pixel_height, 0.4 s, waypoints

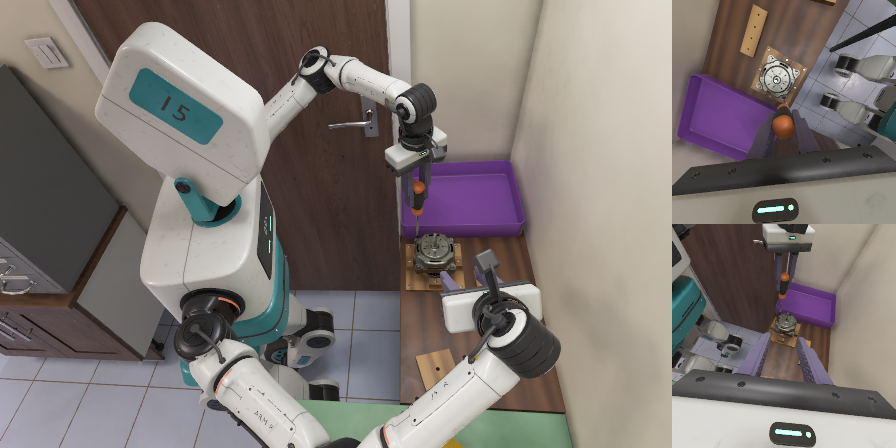R 126 647 409, -7 64 77, 100 0 8, 50. L 80 734 695, 0 100 1, -87 0 -49, 30. Base. Camera 970, -11 75 65, 99 15 0

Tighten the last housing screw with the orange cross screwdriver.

R461276323500500500500 L415196237500398499470 B500500500
